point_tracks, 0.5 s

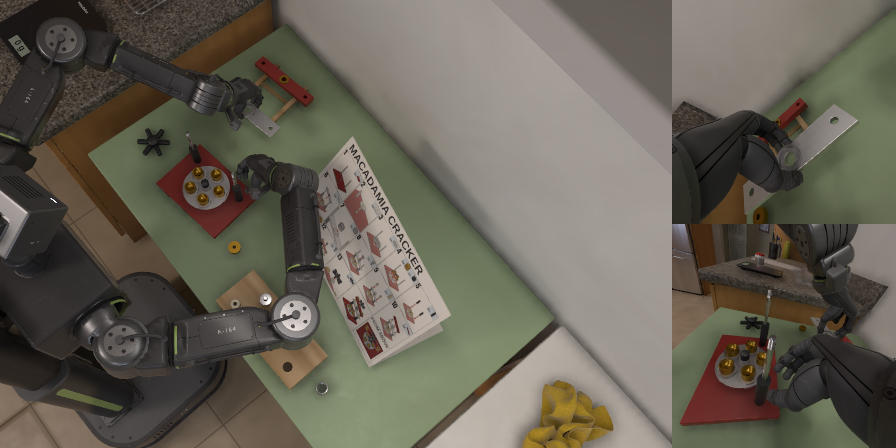R -206 -95 1553, -46 43 78, -36 -89 28, 22, tips 13 21 105, 21 56 106, 4 56 105, -9 36 48, -18 35 43. L -207 -275 1629, -4 32 95, -67 70 -26, 31, tips 13 -14 104, 20 -58 105, 5 -58 105, -8 -36 47, -18 -35 43. Base. Camera 1550, 4 -33 -94
0: (264.7, 154.6, 1.460)
1: (247.5, 189.3, 1.548)
2: (241.5, 173.2, 1.559)
3: (0.013, 0.021, 0.105)
4: (0.021, 0.056, 0.106)
5: (0.004, 0.056, 0.105)
6: (-0.009, 0.036, 0.048)
7: (-0.018, 0.035, 0.043)
10: (243.6, 81.8, 1.515)
11: (240.5, 114.7, 1.622)
12: (255.5, 100.8, 1.635)
13: (0.013, -0.014, 0.104)
14: (0.020, -0.058, 0.105)
15: (0.005, -0.058, 0.105)
16: (-0.008, -0.036, 0.047)
17: (-0.018, -0.035, 0.043)
base: (0.000, 0.000, 0.000)

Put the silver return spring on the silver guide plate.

0: (286.3, 197.2, 1.408)
1: (272.5, 236.7, 1.495)
2: (265.1, 206.2, 1.519)
3: (0.013, 0.005, 0.105)
4: (0.020, 0.073, 0.106)
5: (0.005, 0.073, 0.105)
6: (-0.009, 0.034, 0.055)
7: (-0.019, 0.034, 0.048)
10: (214.3, 104.8, 1.406)
11: (215.1, 136.5, 1.514)
12: (226.8, 125.9, 1.524)
13: (0.014, -0.033, 0.100)
14: (0.019, -0.046, 0.103)
15: (0.005, -0.050, 0.103)
16: (-0.008, -0.035, 0.048)
